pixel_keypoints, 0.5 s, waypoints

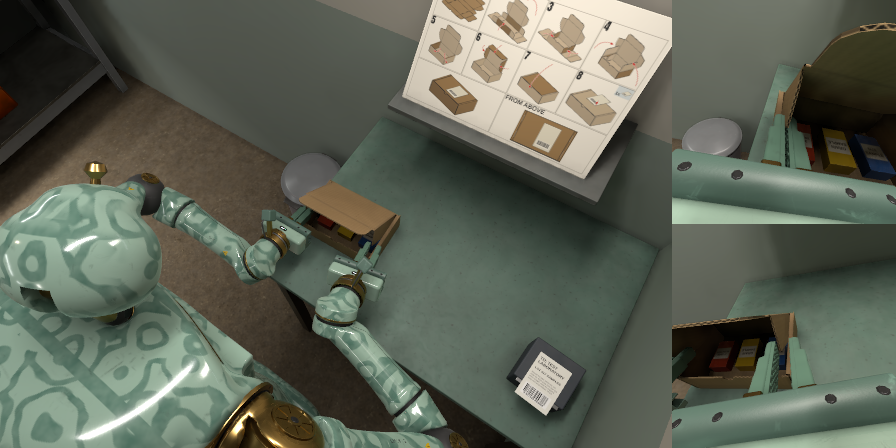R 79 57 999, 39 -56 73, 92 32 -24, 14. L -63 -40 1114, 55 -62 56, 83 47 -30, 2. Base. Camera 1669, -8 -45 -89

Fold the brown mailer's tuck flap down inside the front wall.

R555560409539531444559528451 L443521499476476500471472498 B500500500
